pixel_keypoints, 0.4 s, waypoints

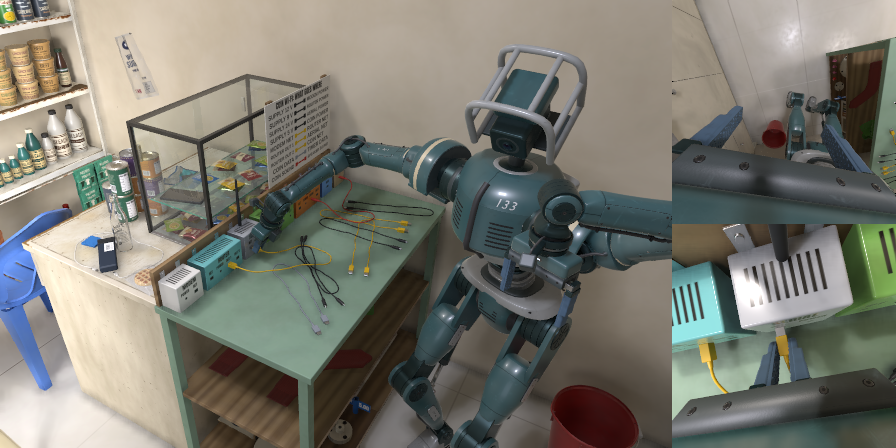R -252 76 1705, -38 65 65, 49 -46 74, 14. L 359 141 964, -2 85 53, -58 -44 69, 110. Base. Camera 1800, 2 -85 -53

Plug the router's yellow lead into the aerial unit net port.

R430495502417533505421529499 L709533500 B500500500
